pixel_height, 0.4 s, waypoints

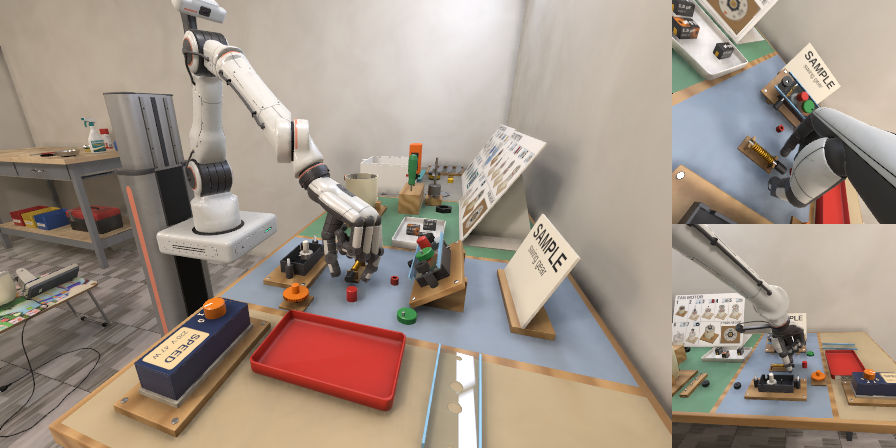R 23 310 566, -8 98 -20, 94 0 -34, 25, tips 21 34 177, 21 98 178, 9 62 105, -14 57 93, -30 55 84. Base. Camera 340, -1 34 94, 100 3 0

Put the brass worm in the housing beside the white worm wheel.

R350271026500500500495t500506500i500494500m500500500r500500500l500500500 B500500500
